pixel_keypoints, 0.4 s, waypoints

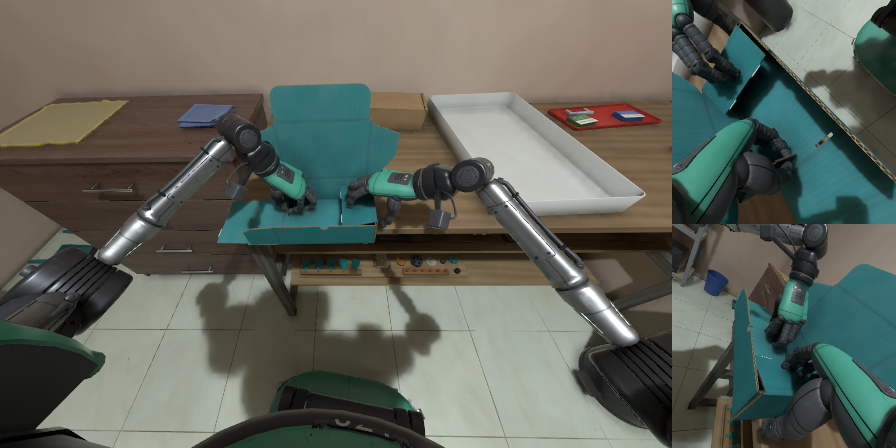R 74 -26 517, -24 50 83, -85 -52 6, 75, tips 15 4 125, 21 91 125, 5 96 125, -12 94 122, -27 91 109. L -130 -44 572, -32 40 86, -95 -20 -25, 22, tips 17 -47 121, 22 -63 123, 4 -104 122, -13 -108 121, -25 -86 109. Base. Head 9 43. Camera 1266, -3 -63 -78

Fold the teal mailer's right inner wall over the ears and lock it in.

R557417549549481545515463513t500514499i500506500m500504500r500506500l499486501 L457440528442477521452480516t501491495i500505499m501493502r500501500l500500500 B500500500
